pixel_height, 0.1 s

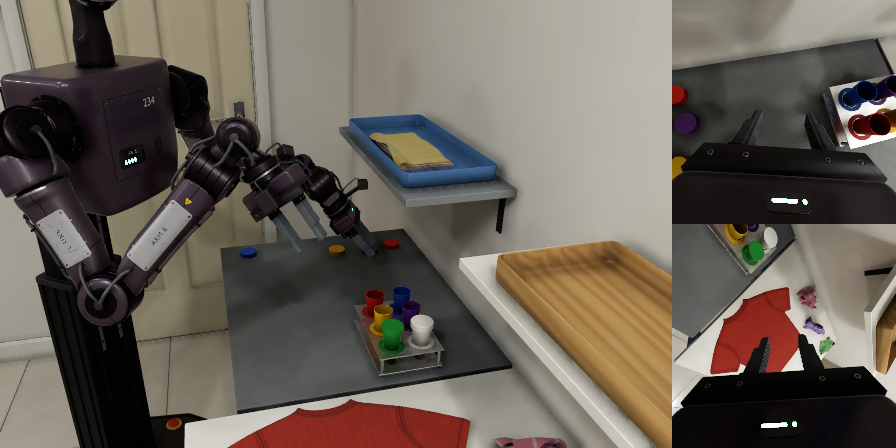R -49 430 871, 55 81 -21, 76 -59 -28, 40. L 84 661 1296, 62 79 -5, -7 0 -100, 61. Base. Camera 797, 0 42 91, 100 1 0

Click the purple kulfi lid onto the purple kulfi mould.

R308238367 L366240128500493500500 B500500500
